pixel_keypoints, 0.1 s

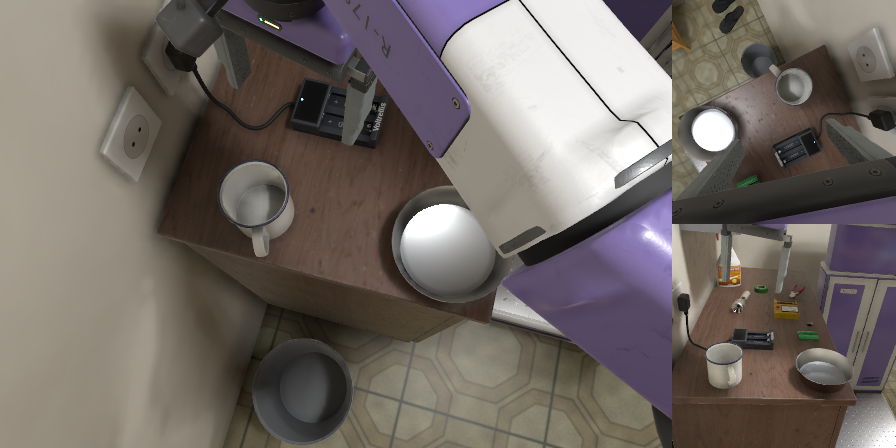R -38 -116 469, -4 30 95, -88 -46 11, 110. Camera 1516, -5 -28 -96

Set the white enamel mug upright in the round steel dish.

R452176501
